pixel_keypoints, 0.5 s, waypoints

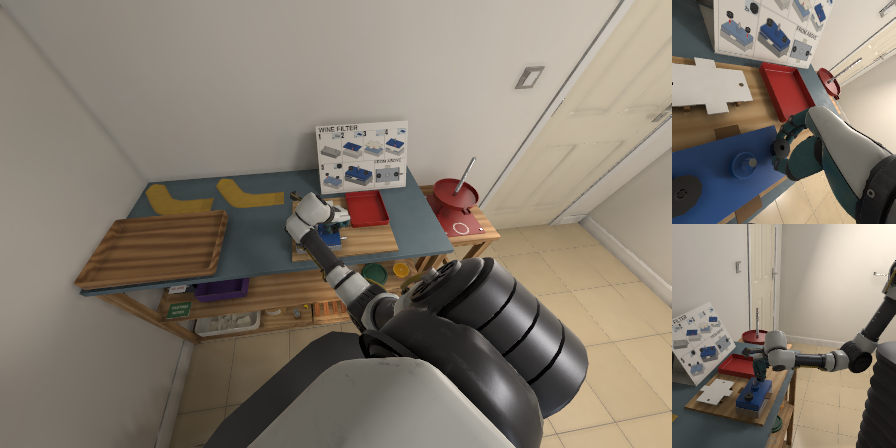R -7 16 828, 0 65 76, 66 -57 49, 24, tips 15 27 124, 24 66 125, 6 66 125, -10 41 59, -21 40 53. Base. Head -41 50. Camera 1539, 0 -64 -77

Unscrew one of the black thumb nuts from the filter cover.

R497471499498509502496501498t502524492i498487496m500490497r499501498l500501498 B500500500
